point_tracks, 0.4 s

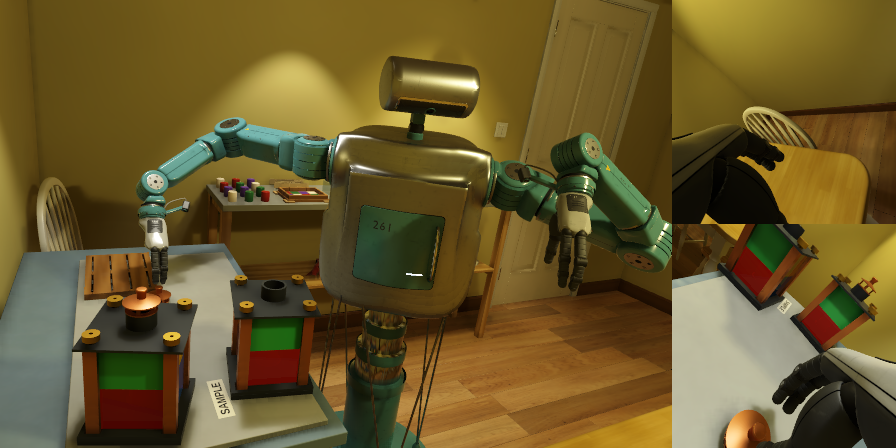R -437 124 1183, -11 95 30, 34 32 -88, 39, tips 15 19 124, 24 73 125, 7 74 125. L 398 81 863, -11 95 29, 16 -27 95, 96, tips 15 12 123, 21 -106 124, 4 -106 125. Base. Camera 1384, 11 -95 -29
0: (158.0, 227.1, 1.147)
1: (157.7, 268.4, 1.209)
2: (158.1, 278.2, 1.157)
3: (0.015, 0.019, 0.124)
4: (0.024, 0.073, 0.125)
5: (0.007, 0.074, 0.125)
10: (573.6, 203.9, 0.828)
11: (548.0, 257.0, 0.918)
12: (565.8, 280.5, 0.808)
13: (0.015, 0.012, 0.123)
14: (0.021, -0.106, 0.124)
15: (0.004, -0.106, 0.125)
base: (0.000, 0.000, 0.000)

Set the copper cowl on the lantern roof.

0: (158.4, 229.0, 1.149)
1: (158.0, 270.1, 1.211)
2: (158.4, 279.9, 1.159)
10: (573.7, 204.0, 0.828)
11: (548.1, 257.1, 0.918)
12: (565.9, 280.6, 0.808)
